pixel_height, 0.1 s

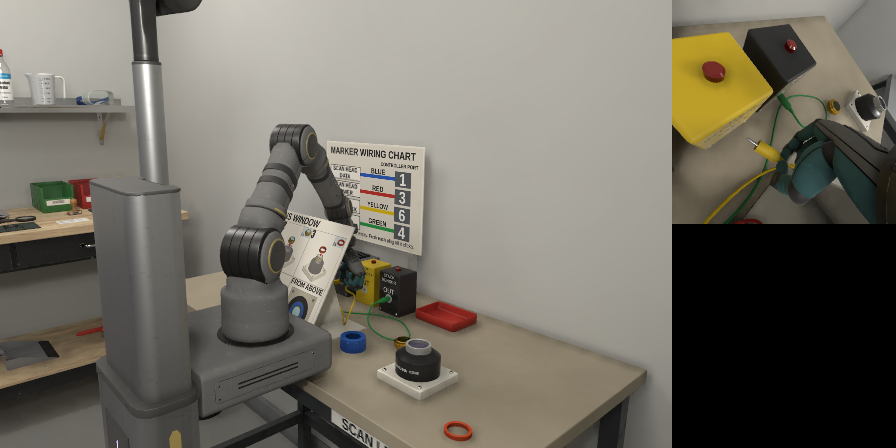R 32 466 1362, -27 93 24, 64 36 -68, 0, tips 14 32 89, 16 44 91, 5 37 53. Base. Camera 531, 0 21 98, 100 0 0

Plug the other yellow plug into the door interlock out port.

R346294042505507504500t504518487i504482486m500500500 B500500500
